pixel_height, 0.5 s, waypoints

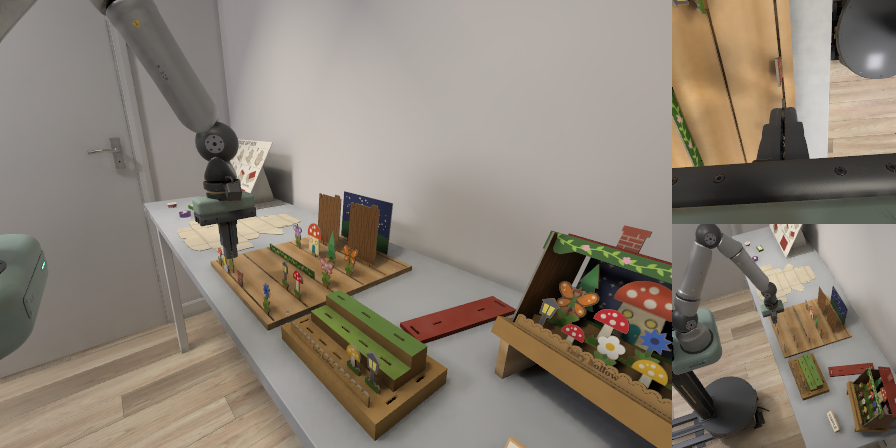R -225 253 606, 0 100 0, -80 0 -60, 2. Base. Camera 315, 0 30 95, 100 1 0

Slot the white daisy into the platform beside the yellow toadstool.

R248239115500500500499 B500500500
